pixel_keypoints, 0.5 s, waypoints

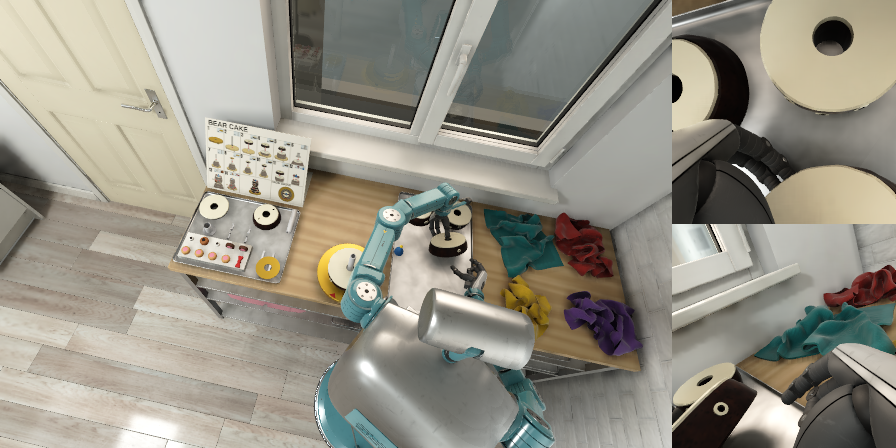R 485 155 1321, -37 -50 79, 92 -30 24, 47, tips 16 4 125, 16 89 126, 6 44 74. L 430 54 1404, 25 94 25, 30 17 -94, 48, tips 15 -15 124, 24 -77 125, 6 -78 125. Base. Camera 1263, 7 -49 -87

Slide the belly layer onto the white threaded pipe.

R636575527609551527624543526t500500500i500500500m500500500 L599477500608520505601516495t501486498i499508499m500506499 B500500500
